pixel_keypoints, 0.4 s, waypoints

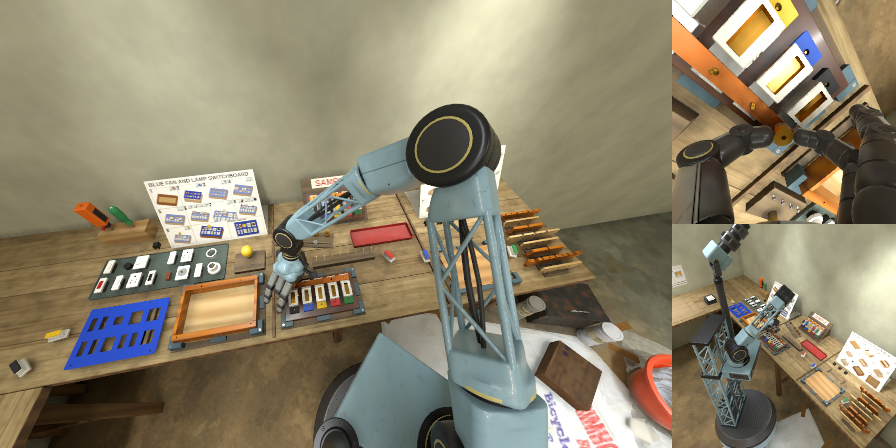R -167 231 844, -12 75 65, -54 50 -67, 23, tips 0 -25 157, 30 94 177, 0 22 159, -30 95 176. Base. Head 35 52. Camera 863, 0 -61 -79

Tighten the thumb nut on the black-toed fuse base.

R453557479459579488449595480t500499500i500500500m500500500r500500500 B500500500 E499500
